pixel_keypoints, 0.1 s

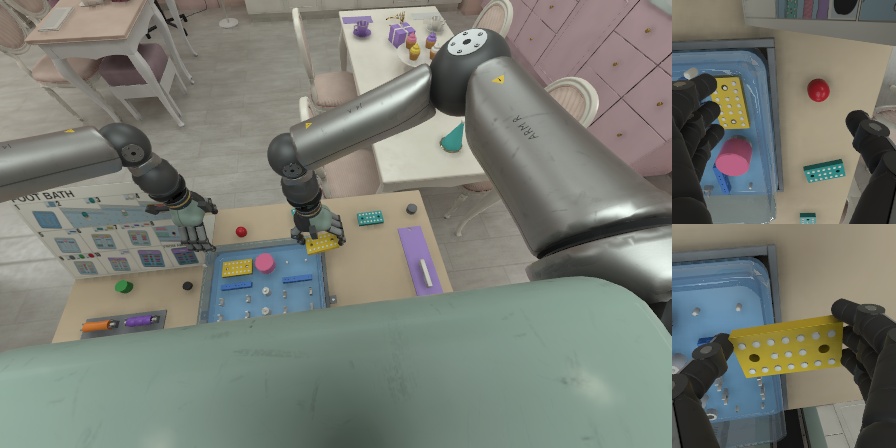R -45 39 688, 11 51 85, 98 -17 -3, 86, tips 0 -50 145, 23 45 147, 0 53 147, -23 55 146. L -366 13 704, 0 47 88, -1 -88 47, 104, tips 0 62 145, 23 -60 147, 0 -60 147, -23 -60 147. Base. Camera 782, 0 -47 -89

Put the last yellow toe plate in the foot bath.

R454494508450530508481524502t500512500i500500500m500492500r500489501 L350473501378478501367535501t500500500i500499500m500500499r500500500 B500500500
